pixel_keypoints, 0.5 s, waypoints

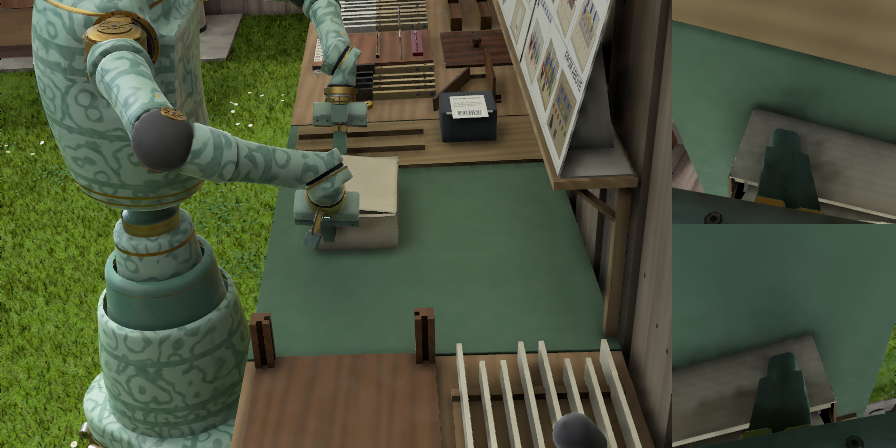R -12 19 1741, 3 48 87, -100 -3 5, 0. L 8 -131 1989, -1 100 3, 100 1 -6, 0. Base. Camera 1759, -7 -86 -51

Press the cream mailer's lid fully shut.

R482466514493515513483515513 L496334495505420495492420495 B500500500
